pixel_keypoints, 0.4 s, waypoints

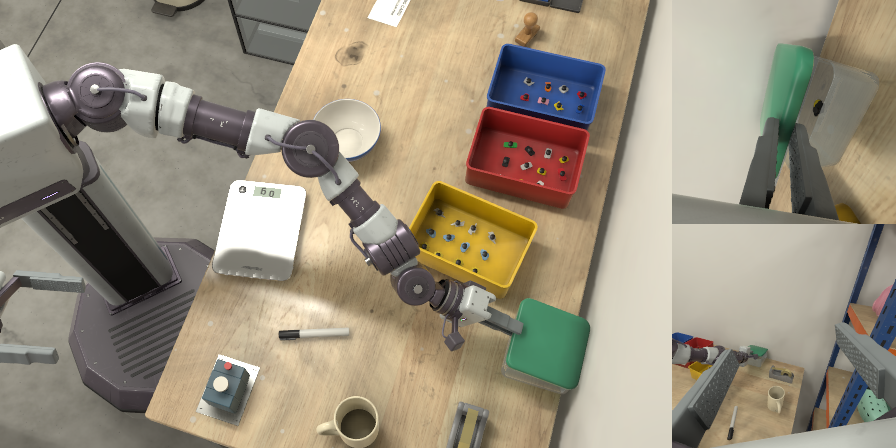R -353 121 1014, 100 7 -3, -7 70 -71, 104. L 338 197 1452, 89 41 20, -32 26 91, 13. Camera 2401, -8 -41 -91

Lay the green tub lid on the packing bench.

R140629500241585500210698500 L539620509594659505598657513
